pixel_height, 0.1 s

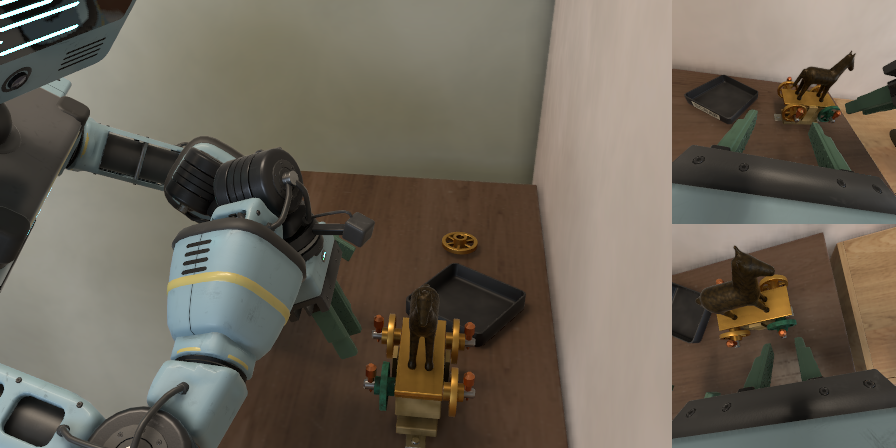R 10 620 787, 44 90 -6, -13 0 -99, 30. L -7 628 945, 84 39 -38, -39 -5 -92, 72. Base. Camera 761, 0 51 86, 100 0 0

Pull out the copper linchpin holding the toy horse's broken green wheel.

R345331140500500502500 L335266118504484502500 B500500500
